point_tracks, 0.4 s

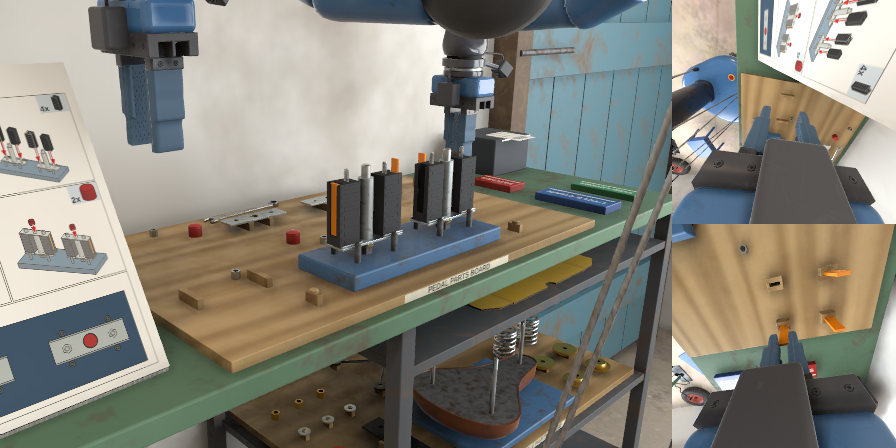R 206 -124 1140, -1 96 29, -67 -22 71, 14. L -170 -84 633, -1 95 30, -67 -23 71, 38. Base. Camera 311, 1 -95 -30
0: (461.9, 76.7, 1.105)
1: (465.6, 150.9, 1.128)
2: (449.3, 147.9, 1.152)
10: (143.2, -1.5, 0.597)
11: (139.1, 129.6, 0.654)
12: (168.9, 138.0, 0.613)
base: (0.000, 0.000, 0.000)

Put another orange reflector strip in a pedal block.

0: (465.2, 12.7, 1.061)
1: (467.8, 91.0, 1.086)
2: (452.7, 89.4, 1.108)
10: (143.2, -1.7, 0.596)
11: (139.1, 129.4, 0.653)
12: (169.0, 137.9, 0.612)
